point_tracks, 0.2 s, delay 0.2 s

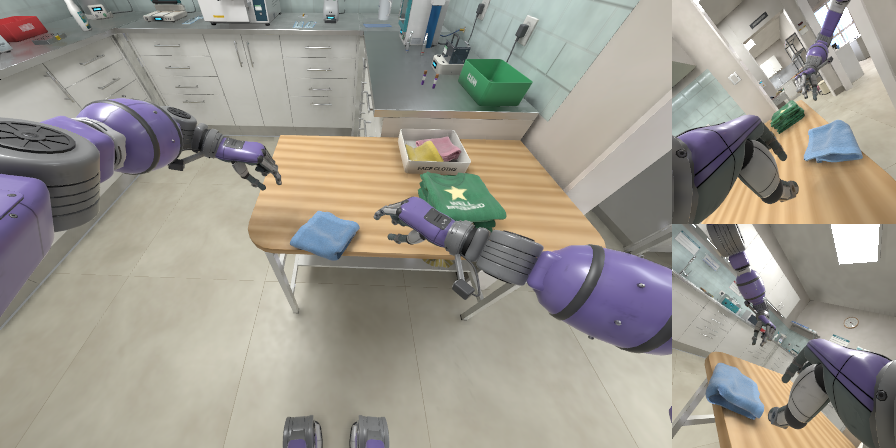R 111 5 500, -45 15 88, -58 -80 -16, 25, tips 15 19 124, 15 75 126, 7 43 75, -10 40 66. L -173 -106 583, 38 57 73, -93 24 29, 20, tips 15 -22 124, 16 -71 125, 6 -44 74, -10 -40 66. Base. Head 0 52. Camera 1311, 0 -62 -78
0: (429.1, 216.0, 0.394)
1: (390.4, 233.5, 0.503)
2: (379.4, 217.3, 0.496)
3: (0.015, 0.019, 0.124)
4: (0.015, 0.075, 0.126)
5: (0.007, 0.043, 0.075)
6: (-0.010, 0.040, 0.066)
10: (236.5, 144.0, 0.496)
11: (262.3, 184.5, 0.589)
12: (275.2, 180.0, 0.577)
13: (0.015, -0.022, 0.124)
14: (0.016, -0.071, 0.125)
15: (0.006, -0.044, 0.074)
16: (-0.010, -0.040, 0.066)
base: (0.000, 0.000, 0.000)
head: (-0.002, 0.902)

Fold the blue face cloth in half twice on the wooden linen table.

0: (421.4, 252.2, 0.383)
1: (382.3, 253.2, 0.496)
2: (373.8, 235.4, 0.484)
3: (0.015, 0.018, 0.124)
4: (0.015, 0.076, 0.126)
5: (0.007, 0.044, 0.074)
6: (-0.010, 0.041, 0.065)
10: (236.6, 144.1, 0.496)
11: (262.3, 184.5, 0.589)
12: (275.3, 180.0, 0.577)
13: (0.015, -0.023, 0.124)
14: (0.015, -0.071, 0.125)
16: (-0.010, -0.041, 0.065)
